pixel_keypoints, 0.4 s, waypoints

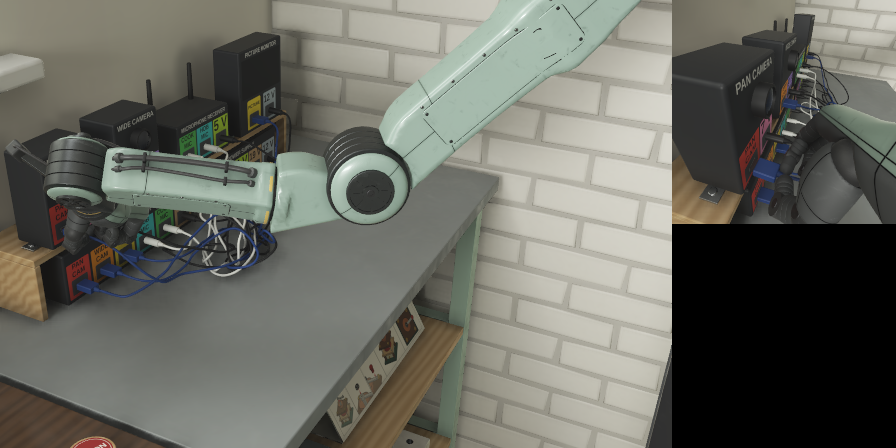R -364 28 1213, -45 65 61, 48 -39 78, 0, tips 22 43 127, 26 63 129, 8 53 89, -14 48 79. Base. Camera 707, 2 -89 -46

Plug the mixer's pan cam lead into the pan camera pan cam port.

R277444500246532498259521501t504526486i504478484m500499493r500500495 B500500500
